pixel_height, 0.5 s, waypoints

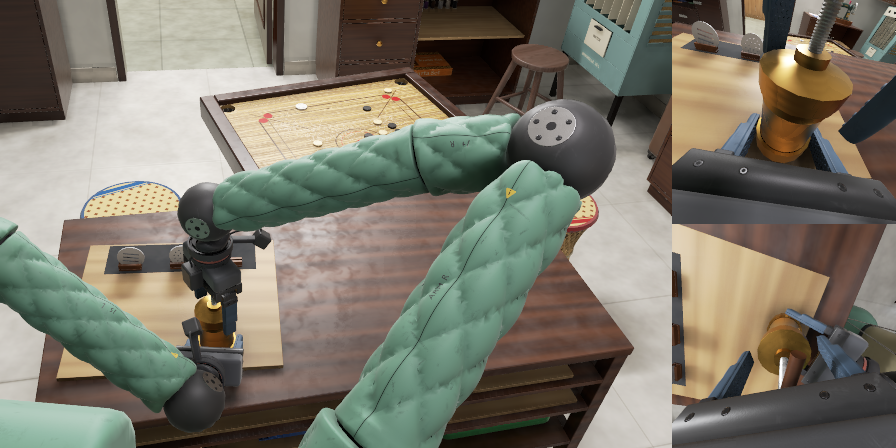R -151 796 745, 0 100 0, 60 0 -80, 89. L -151 878 744, 0 42 91, 100 0 0, 67. Camera 904, 4 63 78, 100 -7 0

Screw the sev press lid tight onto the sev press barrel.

R213307109500370500500 L216340026500500500491
